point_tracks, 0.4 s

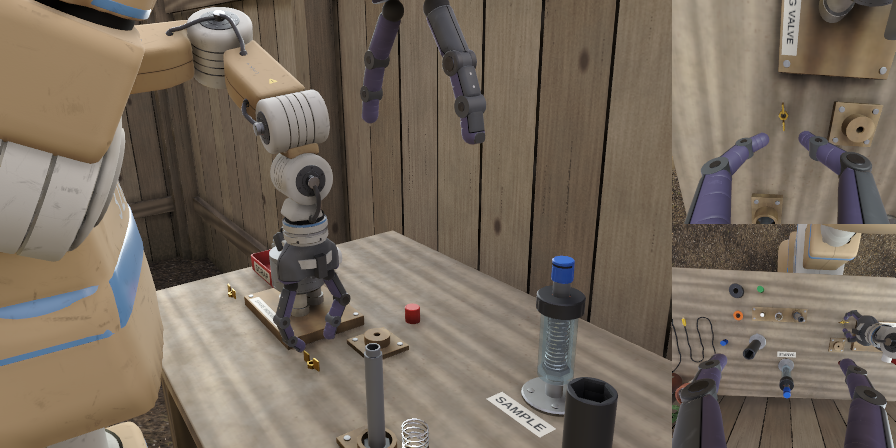R 69 -95 510, 6 94 32, -49 -26 84, 126, tips 0 -74 146, 0 74 147. L -31 159 829, 6 94 32, 82 -23 53, 33, tips 0 25 146, 0 -25 147. Base. Camera 1296, -6 -94 -33
0: (412.0, -33.7, 0.471)
1: (470.8, 124.5, 0.449)
2: (369.4, 107.5, 0.571)
3: (0.000, -0.074, 0.146)
4: (0.000, 0.074, 0.147)
10: (307.0, 256.8, 0.790)
11: (328.8, 328.4, 0.843)
12: (297.5, 341.0, 0.815)
13: (0.000, 0.025, 0.146)
14: (0.000, -0.025, 0.147)
base: (0.000, 0.000, 0.000)

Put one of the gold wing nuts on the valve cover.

0: (411.9, -33.7, 0.471)
1: (470.8, 124.5, 0.449)
2: (369.3, 107.5, 0.571)
10: (308.1, 271.4, 0.797)
11: (325.5, 343.2, 0.846)
12: (303.4, 352.4, 0.826)
13: (0.000, 0.017, 0.146)
14: (0.000, -0.017, 0.147)
